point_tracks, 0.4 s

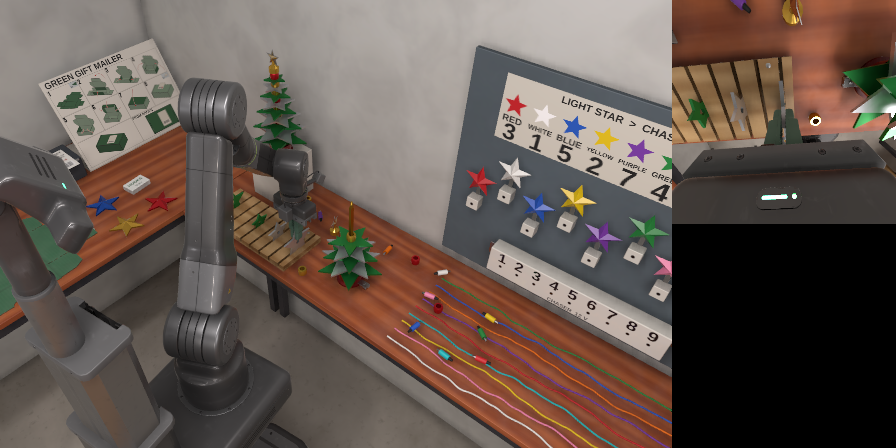R -106 26 1499, 0 74 67, 76 44 -48, 4. Base. Camera 1112, 0 -73 -68
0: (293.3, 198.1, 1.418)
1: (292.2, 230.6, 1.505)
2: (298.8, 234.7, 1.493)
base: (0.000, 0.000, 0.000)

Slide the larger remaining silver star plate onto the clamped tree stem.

0: (289.5, 181.4, 1.383)
1: (293.9, 218.2, 1.462)
2: (299.7, 220.7, 1.452)
